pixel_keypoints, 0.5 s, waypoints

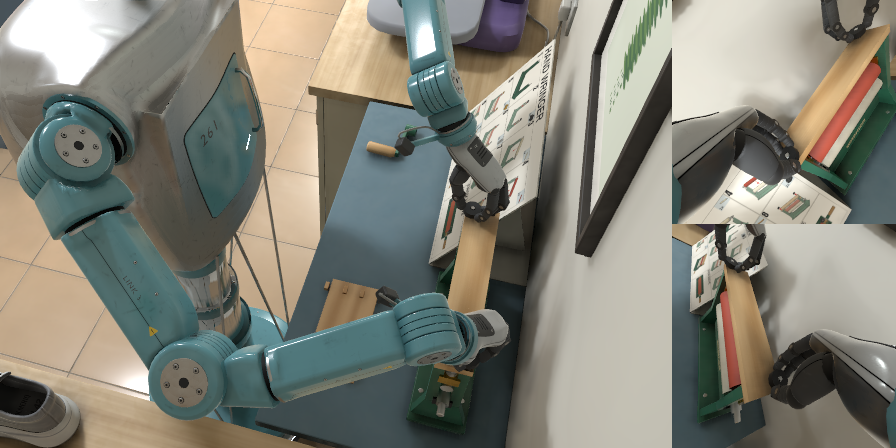R 190 189 982, 0 60 80, 89 -36 27, 20, tips 11 31 124, 25 64 125, 6 66 125. L 226 -28 1144, -1 60 80, -84 -45 32, 20, tips 17 -30 124, 24 -64 125, 4 -65 125. Base. Camera 1145, 0 -60 -80

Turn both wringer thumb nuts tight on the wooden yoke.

R645634500623700502638690498t514534484i496482493m499483492 L647401500627469498641479502t495468486i497518493m502517493 B500500500
